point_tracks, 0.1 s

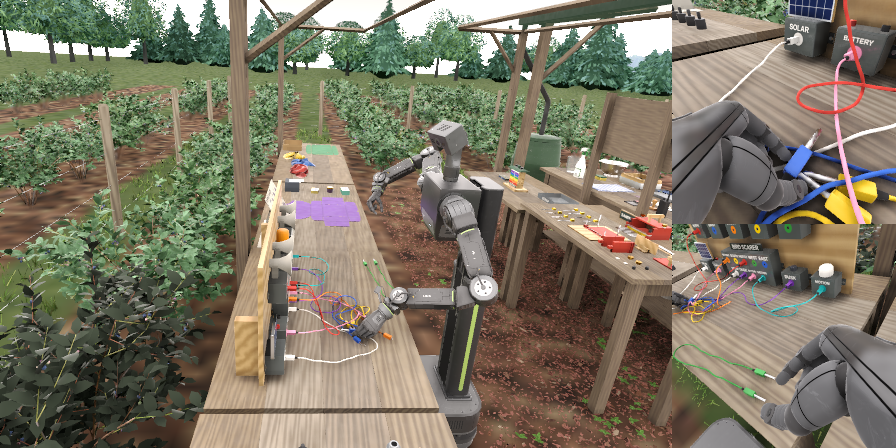R 218 -65 2246, 36 86 -36, -91 25 -32, 11, tips 13 22 104, 13 56 105, 6 36 63, -8 34 56, -18 33 50. L 74 393 1602, -65 57 51, 42 -30 86, 12, tips 12 -22 105, 12 -57 105, 6 -37 62, -8 -34 55, -18 -33 50. Base. Camera 1739, 5 -93 -35
0: (368.3, 191.0, 2.289)
1: (380.0, 209.6, 2.251)
2: (374.7, 211.1, 2.241)
3: (0.013, 0.022, 0.104)
4: (0.013, 0.056, 0.105)
5: (0.006, 0.036, 0.063)
6: (-0.008, 0.034, 0.056)
7: (-0.018, 0.033, 0.050)
10: (377.7, 314.7, 1.541)
11: (356.7, 327.5, 1.616)
12: (353.3, 332.0, 1.589)
13: (0.012, -0.022, 0.105)
14: (0.012, -0.057, 0.105)
15: (0.006, -0.037, 0.062)
16: (-0.008, -0.034, 0.055)
17: (-0.018, -0.033, 0.050)
base: (0.000, 0.000, 0.000)

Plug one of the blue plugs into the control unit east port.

0: (368.2, 191.0, 2.289)
1: (380.0, 209.6, 2.251)
2: (374.6, 211.1, 2.241)
4: (0.013, 0.057, 0.105)
7: (-0.017, 0.033, 0.050)
10: (378.4, 312.4, 1.555)
11: (355.5, 327.2, 1.617)
12: (353.8, 332.0, 1.588)
13: (0.013, -0.022, 0.105)
